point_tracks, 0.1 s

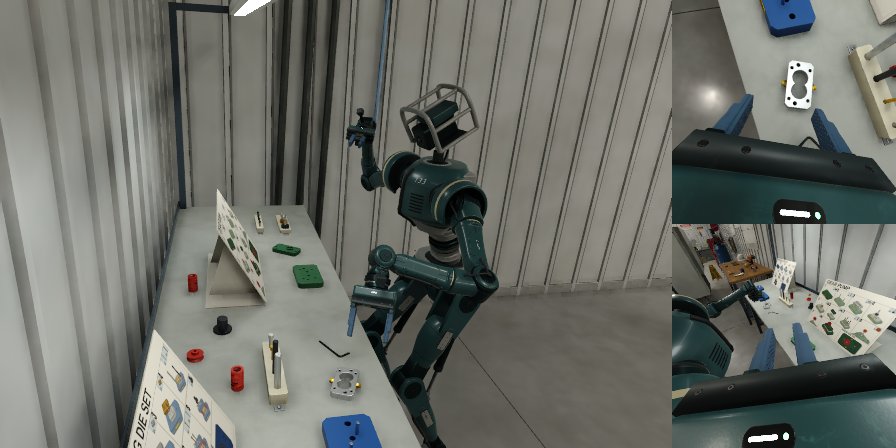R 76 -313 1953, -25 53 -81, -96 -22 16, 25. L 82 285 1281, -20 94 -29, -96 -13 24, 82. Base. Camera 817, 6 -94 -35
0: (360.8, 131.3, 2.050)
1: (360.0, 144.1, 1.949)
2: (348.8, 141.9, 1.956)
10: (374.9, 288.5, 1.315)
11: (347.6, 330.5, 1.293)
12: (386.3, 337.7, 1.268)
base: (0.000, 0.000, 0.000)

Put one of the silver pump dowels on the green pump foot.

0: (361.3, 131.2, 2.049)
1: (360.4, 143.9, 1.948)
2: (349.2, 141.7, 1.956)
10: (375.3, 288.4, 1.315)
11: (347.9, 330.3, 1.293)
12: (386.7, 337.6, 1.268)
base: (0.046, -0.018, 0.037)
